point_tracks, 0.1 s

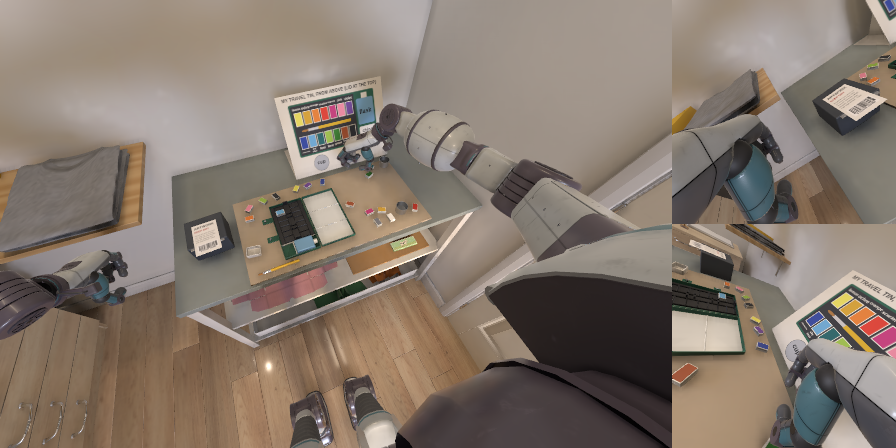R 74 -222 973, -1 58 81, -95 -27 18, 17, tips 24 32 133, 26 85 136, 9 54 93. L -558 158 641, 0 56 83, 38 77 -52, 17, tips 24 -32 133, 26 -84 135, 8 -54 93. Camera 733, 0 -55 -83
0: (356.1, 141.5, 0.876)
1: (358.2, 168.3, 0.970)
2: (349.2, 166.2, 0.976)
3: (0.024, 0.032, 0.133)
4: (0.026, 0.085, 0.136)
5: (0.009, 0.054, 0.093)
10: (83.5, 264.0, 0.542)
11: (122.2, 289.5, 0.632)
12: (123.2, 276.9, 0.651)
13: (0.024, -0.032, 0.133)
14: (0.026, -0.084, 0.135)
15: (0.008, -0.054, 0.093)

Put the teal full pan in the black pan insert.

0: (368.1, 137.4, 0.895)
1: (368.8, 163.8, 0.991)
2: (360.2, 161.0, 0.999)
3: (0.024, 0.031, 0.133)
10: (83.7, 264.0, 0.542)
11: (122.3, 289.6, 0.632)
12: (123.3, 276.9, 0.651)
